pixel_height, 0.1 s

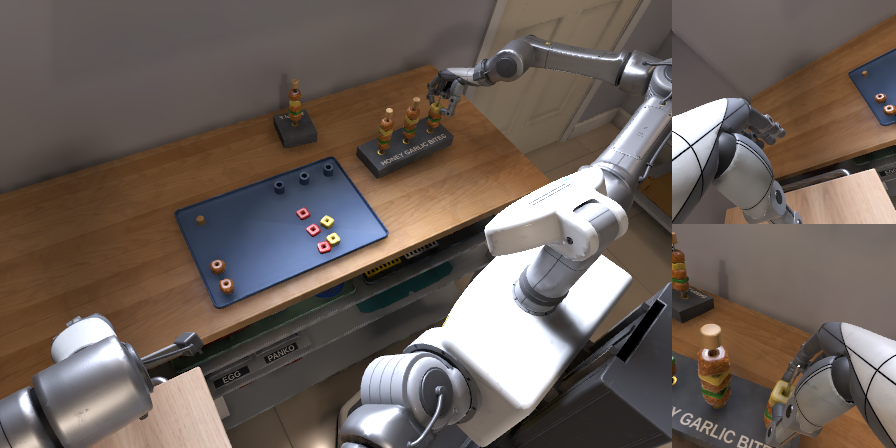R 323 849 1020, -29 94 -19, -53 1 85, 12, tips 16 31 122, 18 70 124, 7 48 71, -11 45 63. L -239 642 224, 0 100 0, 69 0 -72, 104, tips 9 10 133, 25 -112 135, 6 -113 135, -11 -113 131. Camera 967, 5 80 59, 100 -6 0

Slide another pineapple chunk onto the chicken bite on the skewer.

R435108116500500500501t500499500i500501500m500499500r500500500 L120369324
